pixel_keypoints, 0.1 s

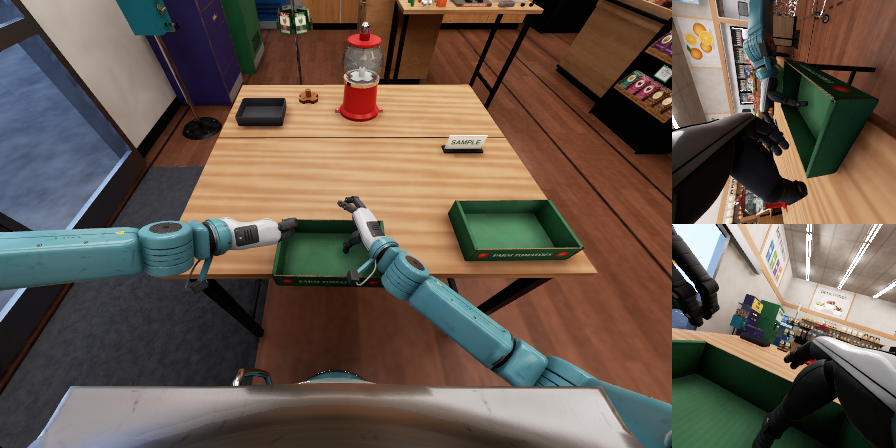R 20 4 633, -48 5 87, -3 -100 4, 96, tips 11 -15 120, 21 106 124, 4 107 125. L -142 9 564, 5 -16 99, -99 11 7, 53, tips 15 -13 124, 21 -81 125, 4 -81 125. Base. Head 0 54. Camera 1423, 0 -59 -81

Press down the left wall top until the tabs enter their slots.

R534494497506532498505465497t502501502i500500500m500500500 L408512479416508489449496481t500504500i500496500m500496500 B500500500
